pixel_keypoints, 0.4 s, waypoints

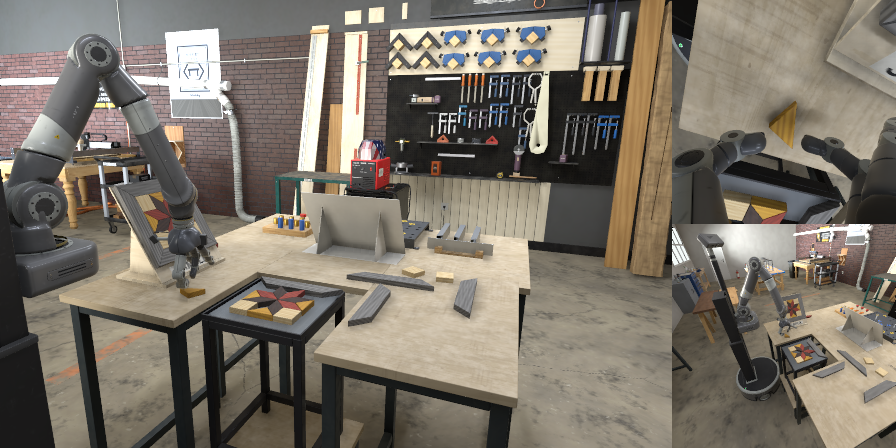R -449 174 1344, -1 95 31, 3 -31 95, 42, tips 0 -34 158, 30 125 157, 0 31 160, -30 124 157. Base. Camera 543, 1 -97 -24

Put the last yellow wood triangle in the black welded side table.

R351544506350607502358592508t500500501i500499500m500500500r500500500 B500500500
